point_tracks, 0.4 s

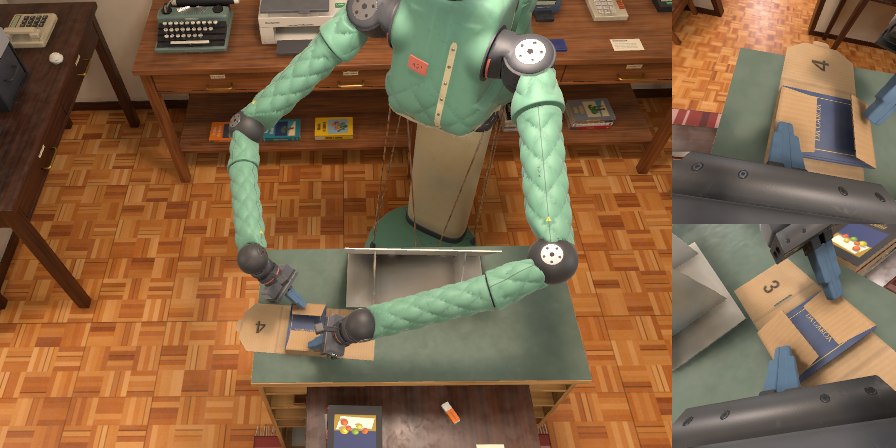R -102 235 1722, 63 66 41, -48 75 -47, 0. L -66 344 1660, -64 38 66, 11 -81 58, 0. Base. Camera 2451, -3 -58 -82
0: (272.9, 277.4, 1.673)
1: (302.1, 299.9, 1.727)
2: (298.7, 305.4, 1.717)
10: (339.2, 333.1, 1.581)
11: (312.3, 340.7, 1.666)
12: (311.4, 347.3, 1.654)
base: (0.000, 0.000, 0.000)

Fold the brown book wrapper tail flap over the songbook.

0: (267.9, 287.7, 1.668)
1: (299.9, 303.4, 1.730)
2: (298.3, 309.3, 1.719)
10: (339.0, 333.3, 1.583)
11: (312.4, 340.7, 1.669)
12: (311.4, 347.5, 1.657)
